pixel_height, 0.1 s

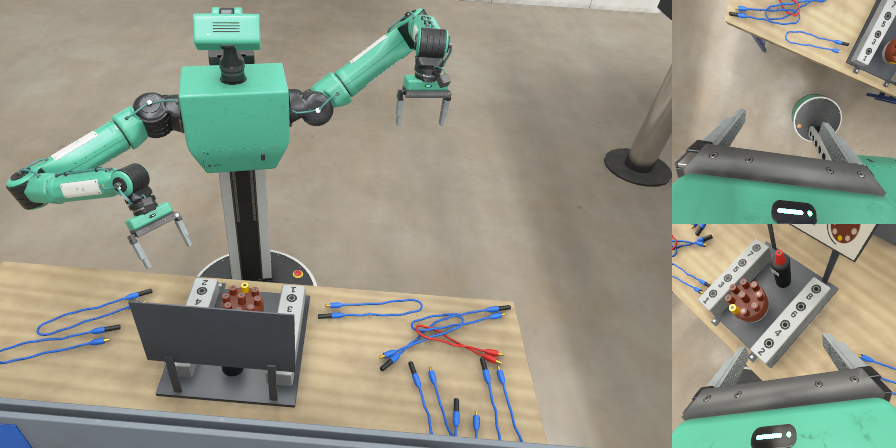R -399 991 991, 41 82 -40, -70 0 -71, 110. L 261 737 1272, -1 99 -12, -99 -2 -12, 110. Base. Camera 1219, 3 66 75, 100 -4 0

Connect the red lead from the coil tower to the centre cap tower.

R167252228 L436126470490505499500 B500500500
